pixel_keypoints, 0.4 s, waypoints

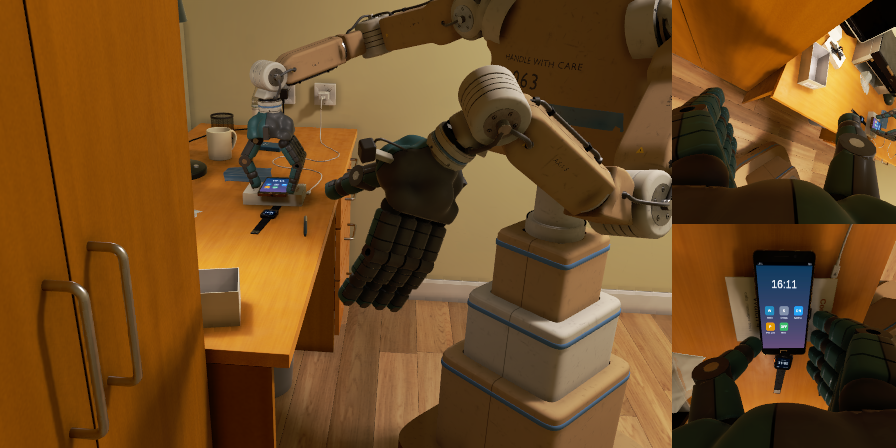R -164 -118 1643, 1 93 37, 100 2 -6, 72, tips 0 -47 182, 43 51 186, 14 51 186, -14 51 186, -43 51 186. L 30 19 885, -59 60 54, -27 -78 56, 156, tips 0 97 180, 43 -93 183, 14 -93 183, -14 -93 183, -43 -93 183. Camera 589, 1 -93 -38

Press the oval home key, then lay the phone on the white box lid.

R434352495409419496463420494t500471498i500524498m500524498r500524498l500523498 L575438499t500499500i500500500m500500500r500500500l500500500
